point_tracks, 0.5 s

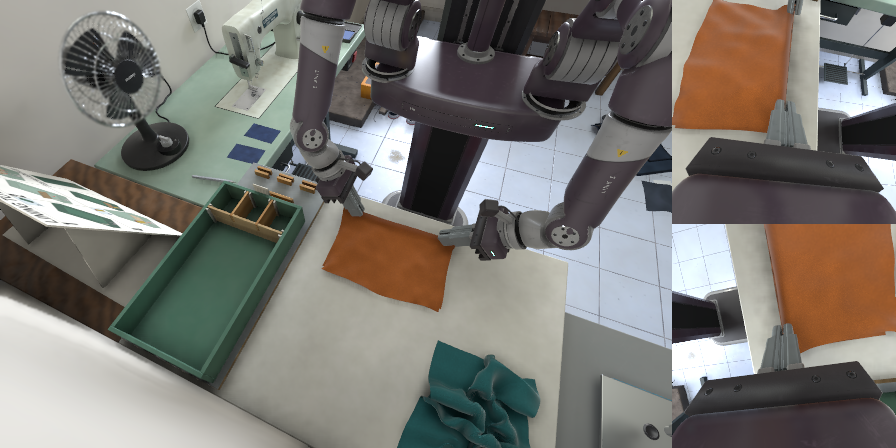R 47 -34 761, 44 62 65, -39 78 -48, 3. L 238 29 709, -65 12 75, 42 -77 48, 3. Base. Camera 657, -4 -54 -84
0: (332.4, 170.5, 0.683)
1: (357.2, 204.5, 0.766)
2: (353.6, 212.0, 0.755)
10: (503.4, 230.9, 0.619)
11: (447.1, 232.4, 0.714)
12: (444.4, 240.8, 0.704)
base: (0.000, 0.000, 0.000)

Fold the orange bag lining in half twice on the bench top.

0: (333.6, 169.1, 0.690)
1: (359.4, 200.0, 0.778)
2: (353.0, 213.3, 0.758)
10: (503.7, 228.7, 0.625)
11: (449.1, 227.6, 0.726)
12: (444.4, 242.4, 0.706)
